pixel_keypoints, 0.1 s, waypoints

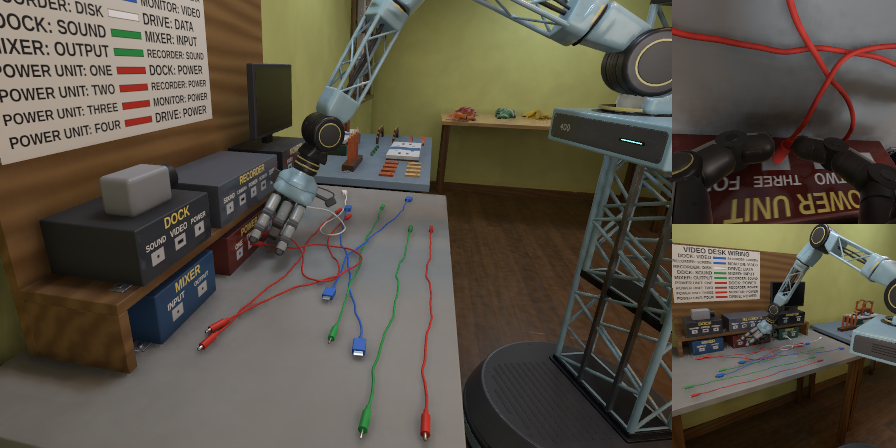R -154 29 1019, -44 88 18, 1 20 -98, 16, tips 0 -21 158, 30 124 157, 0 18 160, -30 123 158. Camera 421, 2 -93 -35

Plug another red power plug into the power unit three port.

R456452502437516495436519503t500504500i500500500m500495500r500501500
